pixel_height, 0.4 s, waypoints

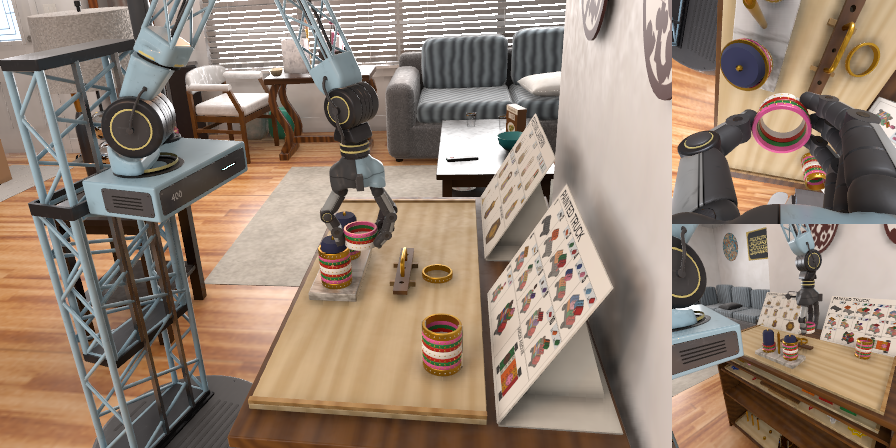R 15 547 1199, 2 100 0, 100 -2 6, 66, tips 0 -46 175, 30 29 178, 0 43 178, -30 31 178. Base. Camera 723, -3 40 92, 100 7 0

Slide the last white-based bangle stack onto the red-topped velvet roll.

R346201192500499501485t500515497i500492498m500493499r500492498
